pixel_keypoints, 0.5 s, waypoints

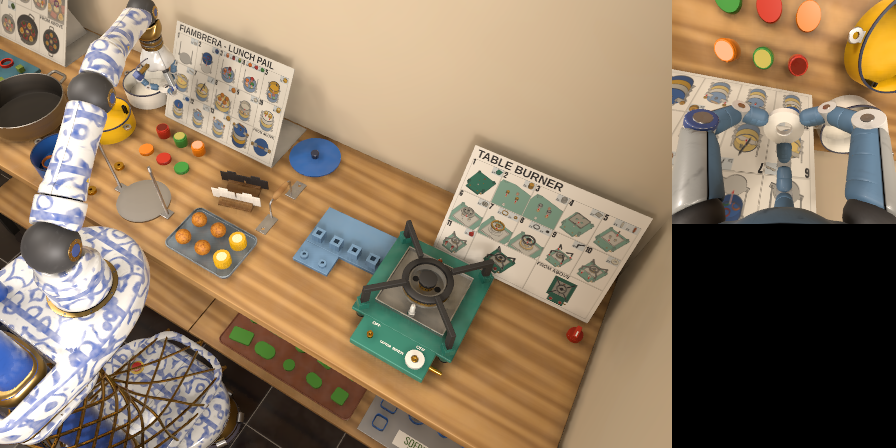R -495 -396 1576, -1 57 82, -64 -64 44, 38, tips 0 -27 132, 23 14 132, -23 14 132. Base. Camera 2079, 1 -58 -81

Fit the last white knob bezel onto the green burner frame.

R320246501335302502327291499t500503499i497498499m504498499 B496355500
